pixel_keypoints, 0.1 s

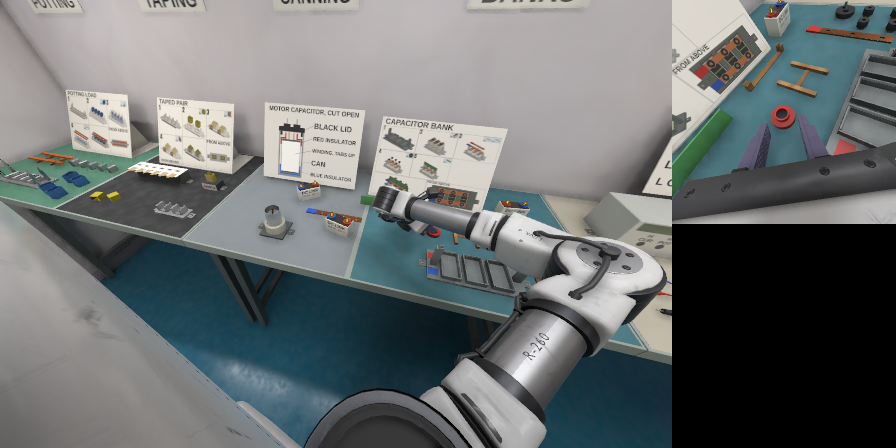R 288 3 705, 71 27 65, 39 62 -68, 40. Base. Camera 534, 0 -74 -67

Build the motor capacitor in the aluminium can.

R579478538593488526603506526 B500500500
